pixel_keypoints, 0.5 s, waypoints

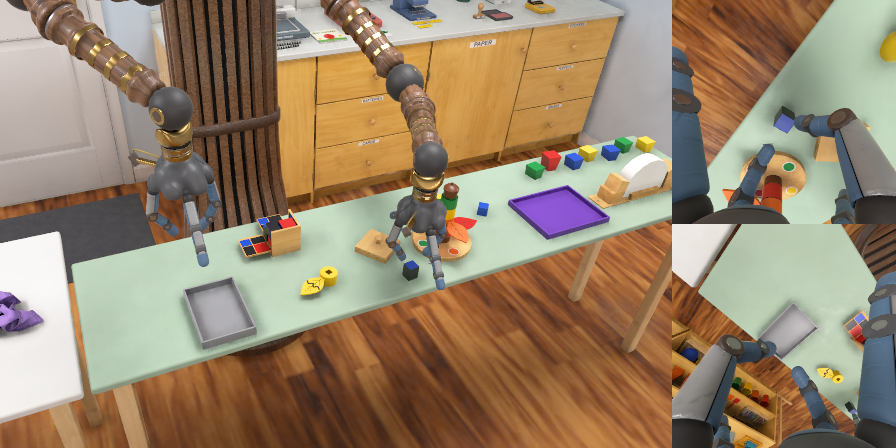R -324 4 1310, -4 79 61, 91 -22 35, 38, tips 0 -29 178, 143 0 160, 0 29 179, -146 0 158. L 204 74 1560, -5 79 62, -95 16 -28, 48, tips 0 33 178, 146 0 158, 0 -34 179, -144 0 159. Base. Camera 1080, 4 -79 -61

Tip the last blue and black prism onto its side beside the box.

R345433500336506499366496501t500500500i504500496m500499500r500500500 L580496510565554509585548507t500493500i500500500m500507500r498500498 B500500500
